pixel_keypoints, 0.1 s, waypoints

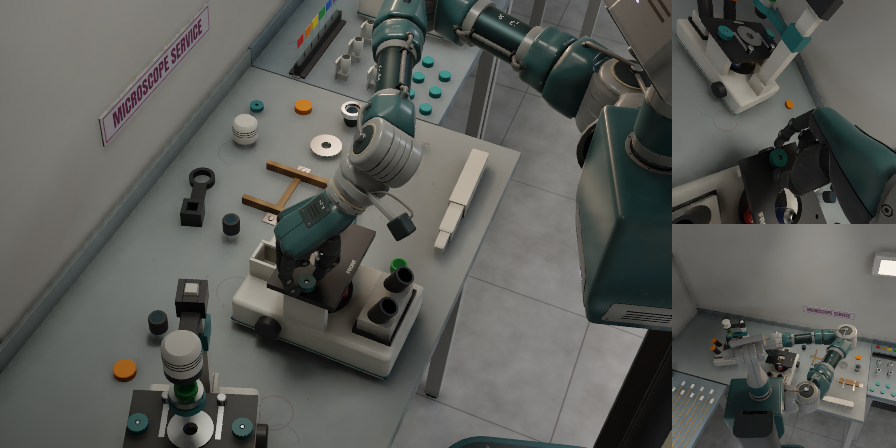R -41 76 1335, -6 67 74, -93 23 -29, 13, tips 9 26 124, 25 65 126, 7 45 69, -10 42 62, -22 41 56. Base. Camera 1186, 5 -68 -73

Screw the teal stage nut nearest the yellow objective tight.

R473493500475578498462583501t504520498i498479495m500500499r500500500l500500499 B500499500
